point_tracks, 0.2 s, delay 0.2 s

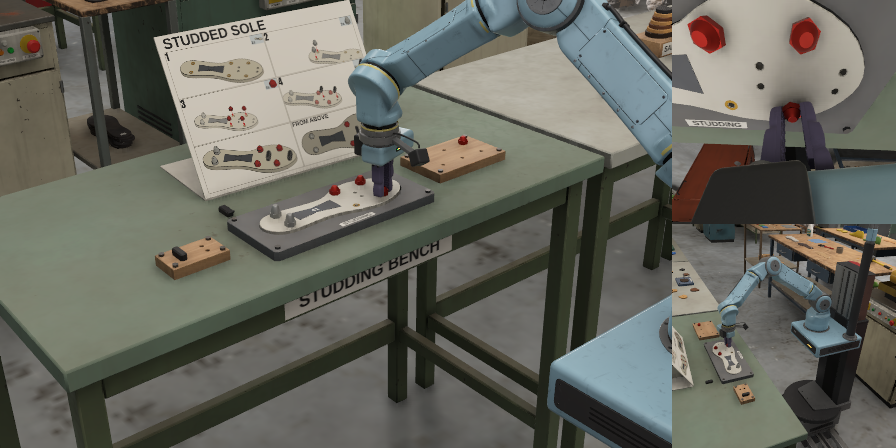R 76 -61 1642, 3 89 46, 58 -39 72, 15. Base. Camera 1608, -3 -89 -45
0: (378.7, 121.6, 1.587)
1: (373.7, 191.0, 1.629)
2: (385.0, 183.6, 1.655)
base: (0.000, 0.000, 0.000)

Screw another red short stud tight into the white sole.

0: (376.7, 120.5, 1.593)
1: (371.7, 186.3, 1.647)
2: (383.3, 185.7, 1.647)
